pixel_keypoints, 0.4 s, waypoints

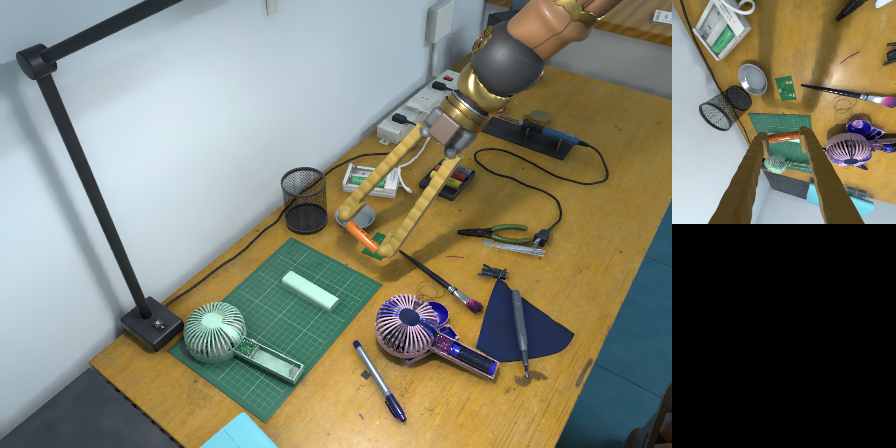R 54 5 858, -55 71 45, 72 67 -18, 62. Camera 1461, -2 -73 -69

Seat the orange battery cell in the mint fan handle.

R501525336452578386495623392
